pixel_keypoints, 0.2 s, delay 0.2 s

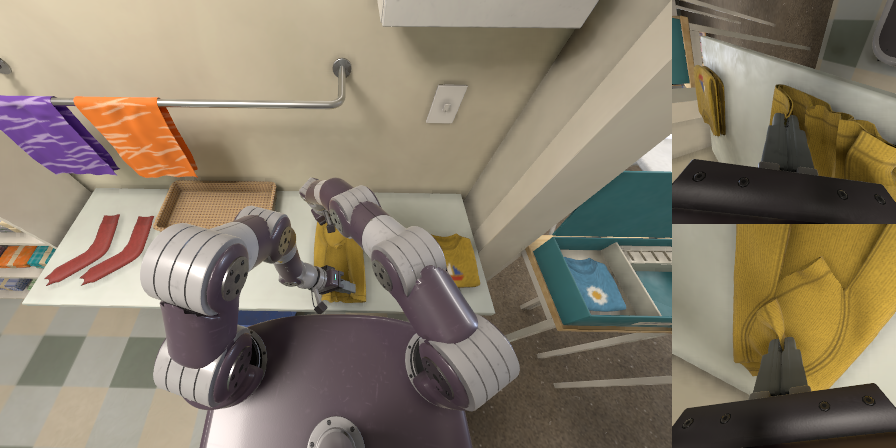R 3 -7 987, 31 40 86, -85 53 6, 5. L 45 205 862, 74 34 58, -67 37 64, 4. Base. Head 0 57. Camera 876, 0 -54 -84

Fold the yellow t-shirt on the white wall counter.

R485477509501494508493502508 L484583509510598511517594504 B500500500
